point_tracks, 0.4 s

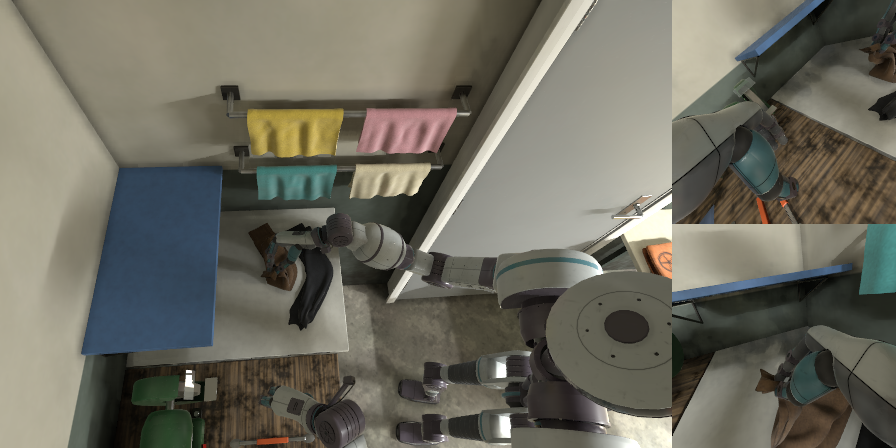R -201 140 1309, -50 80 33, -84 -54 3, 0, tips 22 46 154, 32 65 155, 6 64 155. L -124 483 1080, -14 46 87, 95 32 -2, 62, tips 21 -17 153, 30 -99 154, 6 -99 154. Base. Camera 2227, 8 -48 -87
0: (290.2, 236.9, 1.269)
1: (275.8, 267.6, 1.309)
2: (270.6, 264.3, 1.309)
3: (0.022, 0.046, 0.154)
4: (0.032, 0.065, 0.155)
5: (0.006, 0.064, 0.155)
10: (290.7, 399.3, 0.975)
11: (303.2, 407.8, 1.079)
12: (274.4, 397.9, 1.081)
13: (0.021, -0.017, 0.153)
14: (0.030, -0.099, 0.154)
15: (0.006, -0.099, 0.154)
base: (0.000, 0.000, 0.000)

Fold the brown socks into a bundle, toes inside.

0: (293.7, 229.8, 1.317)
1: (276.4, 260.9, 1.333)
2: (271.6, 257.4, 1.336)
3: (0.025, 0.076, 0.142)
4: (0.029, 0.047, 0.147)
5: (0.006, 0.055, 0.150)
10: (290.7, 399.3, 0.975)
11: (303.1, 407.8, 1.080)
12: (274.4, 397.9, 1.081)
13: (0.022, -0.016, 0.153)
